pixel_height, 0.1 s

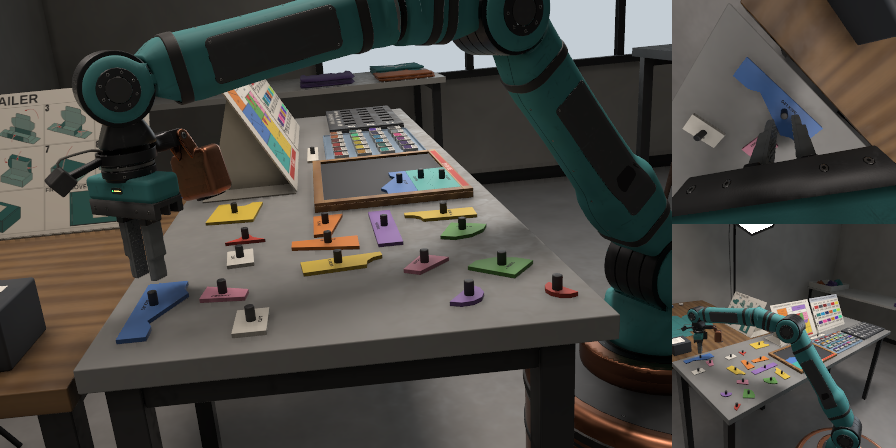R -261 276 777, 1 100 0, -86 0 51, 22. Camera 331, -3 30 96, 100 9 0

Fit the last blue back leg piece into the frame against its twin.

R146273048500500500500
